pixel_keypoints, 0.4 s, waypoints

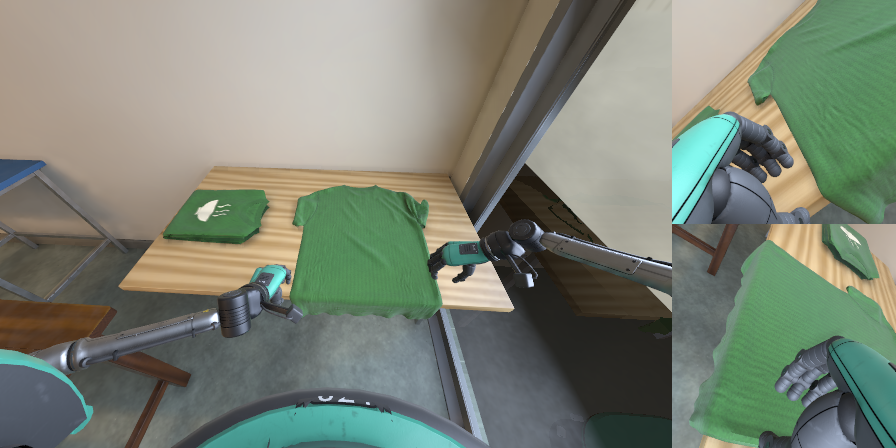R 309 149 630, 1 69 72, -95 -21 21, 38, tips 15 20 124, 21 73 125, 4 73 125, -13 73 121, -27 75 109. L -146 182 617, 2 55 83, -15 82 -55, 38, tips 16 -20 124, 21 -73 125, 4 -73 125, -12 -74 122, -28 -76 109. Base. Head 3 46. Camera 1464, 0 -69 -72

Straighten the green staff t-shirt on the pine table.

R612469508608526490586507522t500500500i500500500m500500500r500499500l500500500 L446477546450534519458508533t500500500i500500500r500500500l500501500 B500500500
